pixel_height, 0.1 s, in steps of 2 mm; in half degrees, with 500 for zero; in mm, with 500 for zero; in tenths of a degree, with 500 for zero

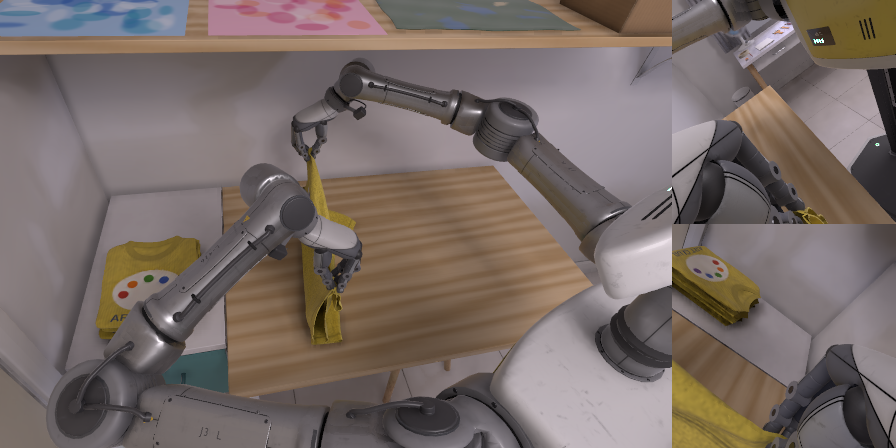R -30 591 869, -2 100 3, -99 -1 -14, 0, tips 17 39 135, 26 54 135, 8 55 137, -11 52 131. L 43 590 455, 3 100 -6, -99 3 -14, 0, tips 17 -41 135, 25 -56 136, 5 -55 135, -11 -51 132. Base. Camera 1557, 5 69 72, 100 -7 0

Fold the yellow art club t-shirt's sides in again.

R307153483500500500500t505534485i495484492m498488494r500501500 L336282483500500500500t504467484i495521491m500509495r500500500 B500500500
